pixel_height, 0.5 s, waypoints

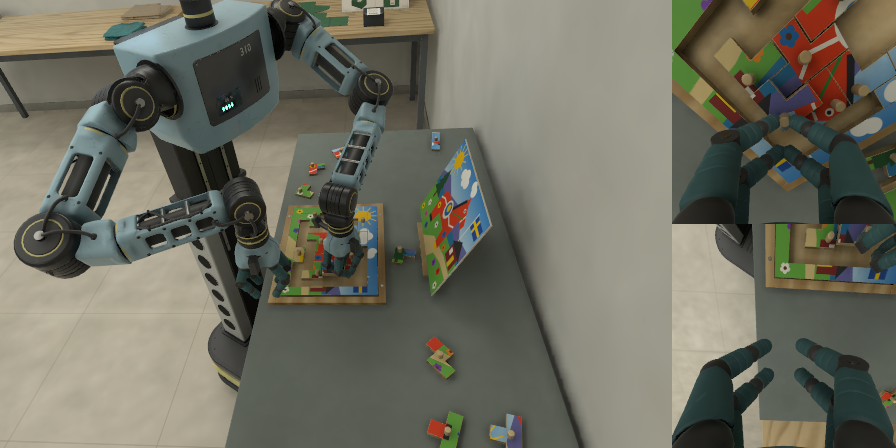R -195 685 590, 0 100 0, 100 0 0, 24, tips 18 -20 131, 19 20 131, -19 19 131, -19 -19 131. L -44 811 738, -1 100 0, 69 1 72, 6, tips 19 12 130, 19 -11 131, -19 -5 129, -19 6 128. Base. Camera 855, -5 67 74, 100 8 0

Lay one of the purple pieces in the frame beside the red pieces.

R267284169500500500501t500500500i500500500m500500499r500500500 L344270038500500501494t500489495i500518492m500511494r500489494 B500500500
